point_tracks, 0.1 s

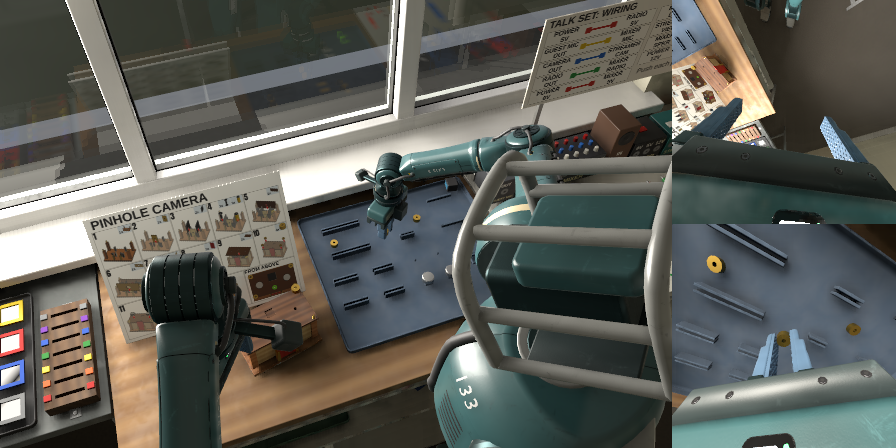R 120 15 1491, 1 63 78, 53 -66 53, 18. L -128 189 701, 2 63 77, -28 74 -61, 110. Base. Camera 1226, -2 -63 -77
0: (387.1, 196.4, 1.398)
1: (380.4, 234.3, 1.481)
2: (388.0, 224.0, 1.501)
10: (203.7, 337.0, 0.608)
11: (199.1, 443.2, 0.661)
12: (243.9, 339.6, 0.740)
base: (0.000, 0.000, 0.000)

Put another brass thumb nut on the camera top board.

0: (380.5, 200.2, 1.380)
1: (376.5, 236.2, 1.467)
2: (379.3, 230.1, 1.479)
10: (203.7, 337.2, 0.608)
11: (199.1, 443.3, 0.662)
12: (244.0, 339.7, 0.740)
